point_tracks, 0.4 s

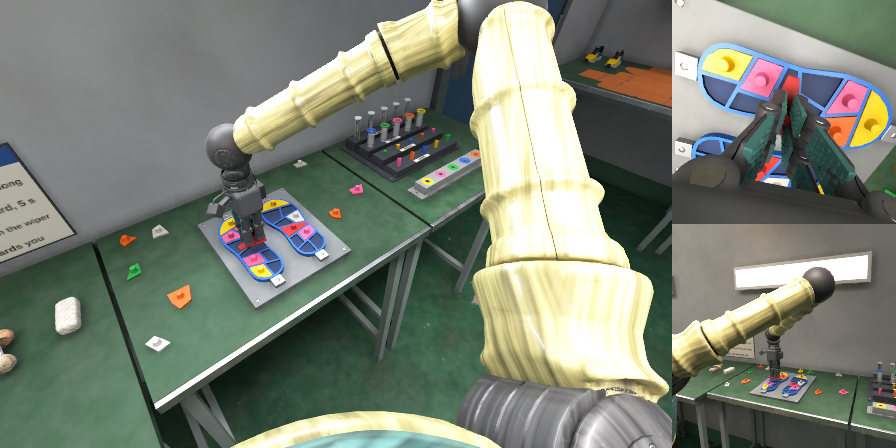R -200 24 777, 1 73 68, -64 -52 56, 7. Base. Camera 1481, 0 -73 -69
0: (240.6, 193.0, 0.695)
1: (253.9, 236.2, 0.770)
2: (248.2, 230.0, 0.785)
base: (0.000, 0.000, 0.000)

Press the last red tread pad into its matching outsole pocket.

0: (240.6, 193.2, 0.695)
1: (252.6, 235.8, 0.771)
2: (248.4, 231.2, 0.782)
